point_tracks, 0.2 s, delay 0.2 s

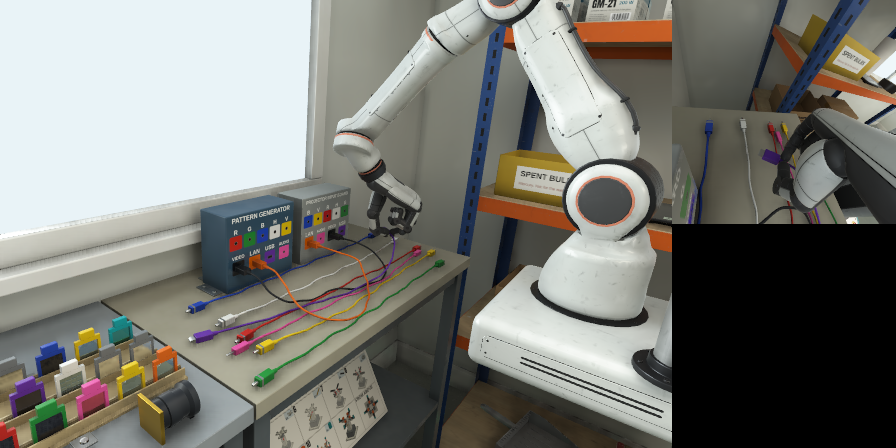R 137 35 1140, -11 91 41, 96 -1 27, 0, tips 25 55 154, 26 77 156, 9 65 89, -14 61 79, -31 59 72. Base. Camera 427, 6 -95 -30
0: (395.6, 193.3, 1.091)
1: (384.4, 236.8, 1.137)
2: (391.6, 236.7, 1.142)
3: (0.025, 0.055, 0.154)
4: (0.026, 0.077, 0.156)
5: (0.009, 0.065, 0.089)
6: (-0.014, 0.061, 0.079)
7: (-0.031, 0.059, 0.072)
base: (0.000, 0.000, 0.000)

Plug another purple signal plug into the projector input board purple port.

0: (395.6, 195.7, 1.079)
1: (382.8, 239.6, 1.124)
2: (388.9, 238.6, 1.134)
3: (0.025, 0.061, 0.152)
4: (0.027, 0.072, 0.154)
5: (0.009, 0.064, 0.090)
7: (-0.030, 0.059, 0.072)
